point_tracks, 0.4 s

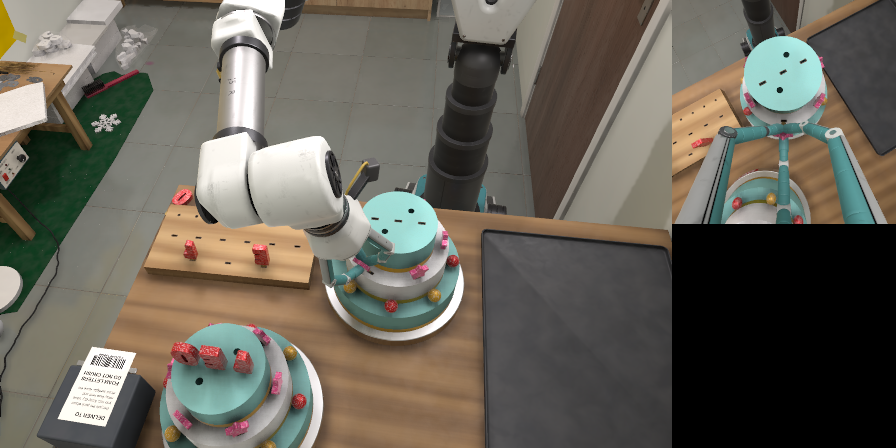R 42 57 752, 27 34 90, 39 82 -42, 2, tips 0 -7 198, 4 1 198, -10 6 199. Base. Camera 1638, -4 -61 -79
0: (342.5, 235.6, 0.644)
1: (359.6, 254.5, 0.757)
2: (365.8, 267.1, 0.747)
3: (0.000, -0.007, 0.198)
4: (0.004, 0.001, 0.198)
5: (-0.010, 0.006, 0.199)
base: (0.000, 0.000, 0.000)

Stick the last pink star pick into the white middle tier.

0: (344.6, 236.6, 0.650)
1: (361.4, 255.7, 0.762)
2: (367.0, 266.8, 0.754)
3: (0.000, 0.000, 0.196)
4: (-0.006, -0.003, 0.194)
5: (0.000, -0.001, 0.194)
